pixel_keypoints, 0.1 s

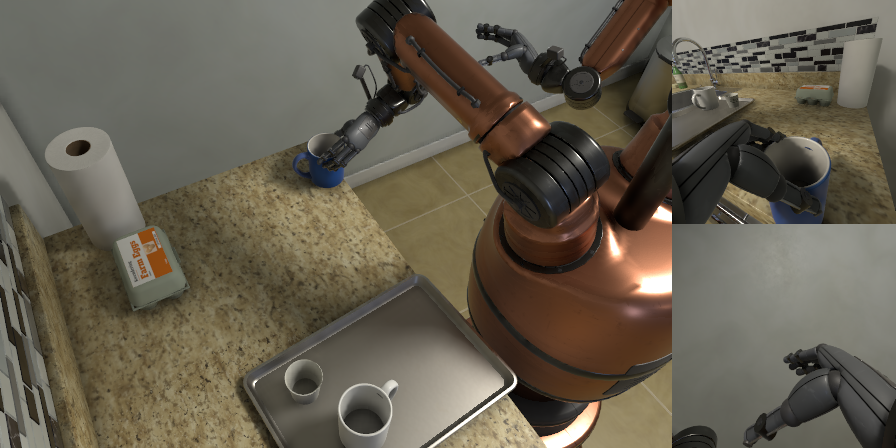R 300 -366 1150, -99 -4 16, 11 -88 47, 81, tips 13 -10 103, 18 89 104, 3 90 105, -11 90 102. L -16 -157 1181, -71 36 61, 23 -69 68, 74, tips 12 6 105, 18 -84 106, 3 -79 106, -10 -77 102. Camera 905, 0 -63 -78

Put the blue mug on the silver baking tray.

R705231500 L535337481496362477487396485t502464501i498520503m501513499r500500500
